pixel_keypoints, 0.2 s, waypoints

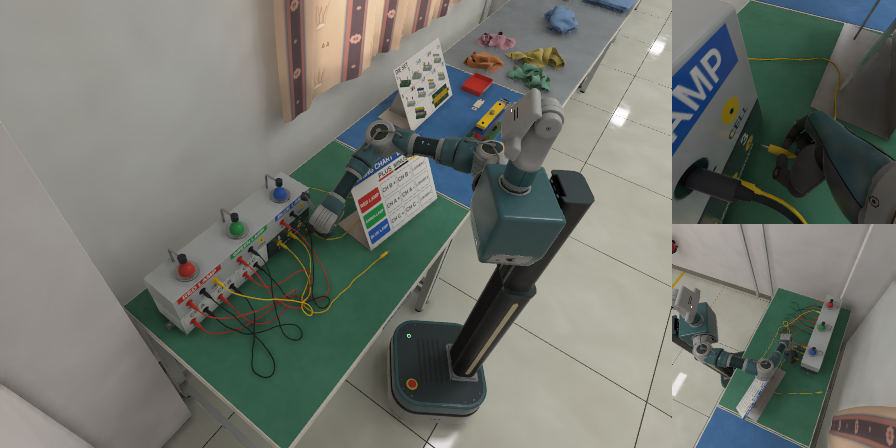R -91 35 1571, -54 50 67, 60 -33 73, 1, tips 19 35 107, 19 56 108, 6 46 62, -10 43 56, -22 42 51. Base. Camera 1249, 5 -65 -76

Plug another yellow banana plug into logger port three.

R492488500473513503475512498t501504498i501495497m500500500r500500500l500500500 B500500500
